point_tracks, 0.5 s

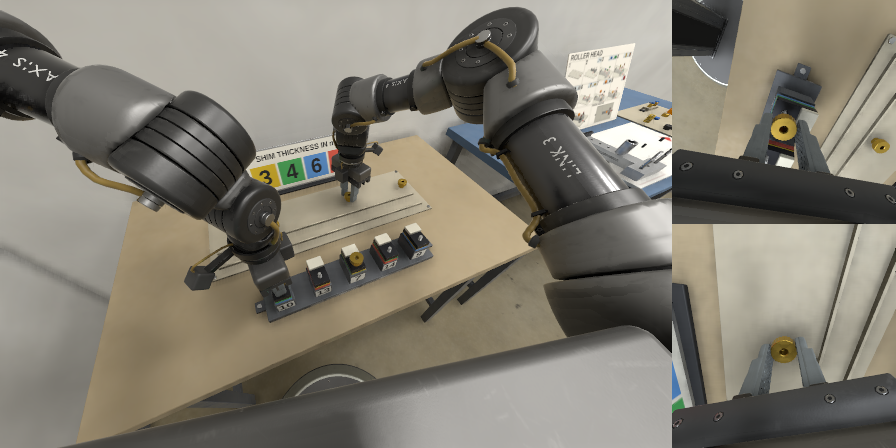R 40 -91 694, 0 64 77, 68 57 -47, 29. L -113 109 424, 0 63 77, -49 -68 55, 29. Base. Head -10 50. Camera 1363, 0 -64 -77
0: (350.0, 160.8, 0.601)
1: (342.5, 189.7, 0.706)
2: (353.5, 197.7, 0.683)
10: (258.2, 245.5, 0.331)
11: (270.9, 270.5, 0.437)
12: (279.6, 291.5, 0.411)
base: (0.000, 0.000, 0.000)
head: (-0.173, 0.881)

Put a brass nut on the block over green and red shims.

0: (360.6, 150.4, 0.518)
1: (353.5, 187.8, 0.615)
2: (359.6, 190.8, 0.607)
10: (258.1, 245.6, 0.330)
11: (273.2, 276.5, 0.429)
12: (276.8, 285.2, 0.418)
base: (0.000, 0.000, 0.001)
head: (-0.175, 0.881)
